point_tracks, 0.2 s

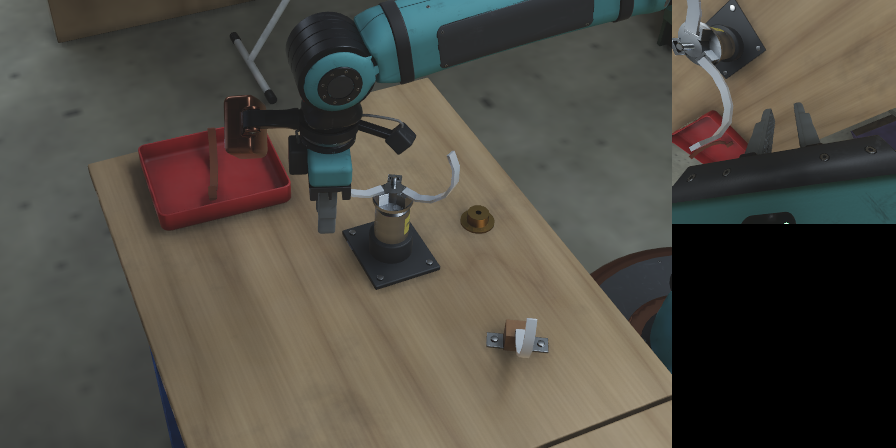R -13 -13 1175, -3 71 70, 7 70 -71, 27. Camera 988, 0 -71 -70
0: (327.0, 136.5, 1.091)
1: (323.4, 199.1, 1.192)
2: (326.0, 225.8, 1.159)

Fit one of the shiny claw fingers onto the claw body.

0: (385.0, 148.0, 1.072)
1: (365.6, 213.6, 1.169)
2: (381.2, 239.2, 1.138)
